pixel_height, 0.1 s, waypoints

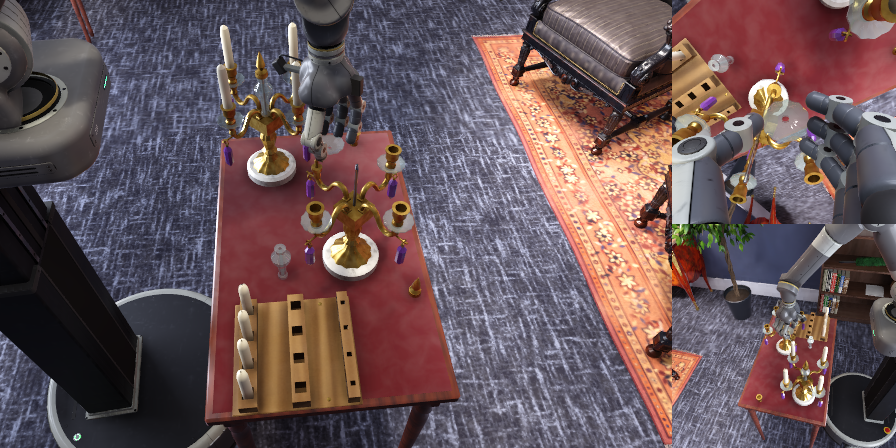R 0 641 726, 4 100 -3, 45 1 89, 50, tips 0 -35 175, 30 32 178, 0 38 178, -30 31 178. Base. Camera 917, 2 78 63, 100 -2 0

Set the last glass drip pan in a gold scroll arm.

R323143278499500501485t500505499i500500500m500492499r500501499 B500500500
